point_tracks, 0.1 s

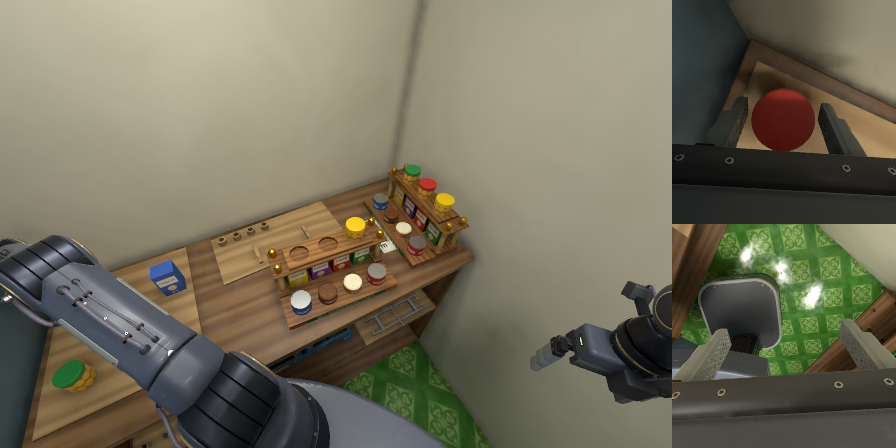R 397 253 441, 0 69 72, 92 28 -27, 110. L -758 176 764, -27 45 85, 68 -53 50, 70. Base. Head 23 46. Camera 727, 0 -69 -73
0: (636.7, 352.1, 0.354)
1: (532.9, 360.6, 0.459)
2: (625.2, 395.0, 0.424)
10: (40.4, 272.3, 0.663)
11: (86.3, 275.0, 0.787)
12: (48.9, 295.6, 0.742)
base: (0.000, 0.000, 0.000)
head: (0.397, 0.811)

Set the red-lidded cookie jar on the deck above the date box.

0: (636.7, 352.0, 0.354)
1: (532.9, 360.6, 0.458)
2: (625.1, 395.0, 0.424)
10: (40.4, 272.5, 0.663)
11: (78.3, 279.5, 0.777)
12: (57.5, 290.9, 0.752)
